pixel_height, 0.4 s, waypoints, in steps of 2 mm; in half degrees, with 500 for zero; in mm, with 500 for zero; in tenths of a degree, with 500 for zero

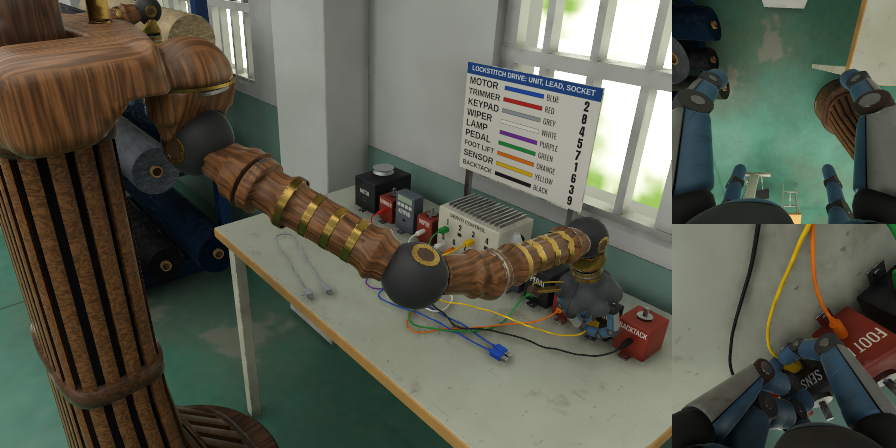R 555 803 1039, 27 94 20, 77 -33 54, 0, tips 0 33 125, 9 -6 163, -1 -29 69, -9 -6 163. L -581 477 1859, 0 100 0, 99 0 -14, 195, tips 0 110 179, 110 0 179, 0 -110 179, -110 0 179. Base. Camera 1640, -1 45 89, 100 2 0

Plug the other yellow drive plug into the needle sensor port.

R591325420500500499500t500501498i486506489m501503490r513506489 L162100581500500500500 B500500500
